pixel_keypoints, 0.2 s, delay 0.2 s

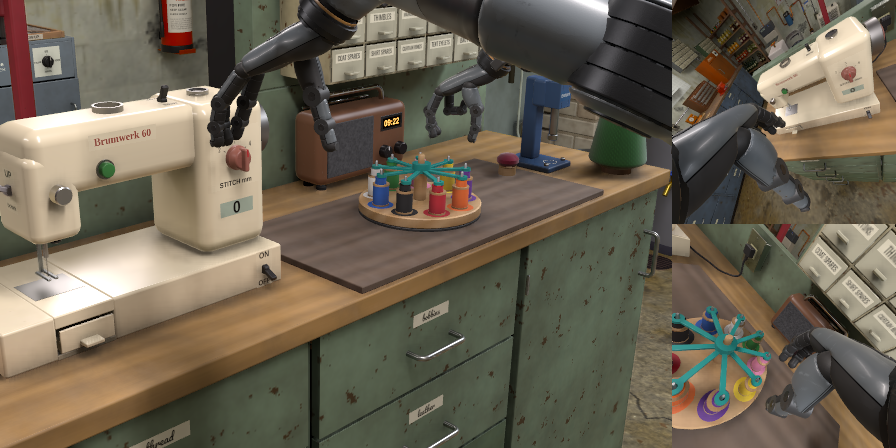R 220 -173 1657, -3 94 35, -87 -19 45, 57, tips 17 10 123, 27 84 125, 6 84 124, -13 40 67. L -64 -99 990, -1 94 34, 95 12 -29, 96, tips 17 13 122, 29 -106 123, 6 -107 125, -18 -107 121. Camera 538, 1 -94 -34

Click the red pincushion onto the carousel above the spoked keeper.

R646274548660369543623358550t500500500i500500500m500500500r500500500 L442206499
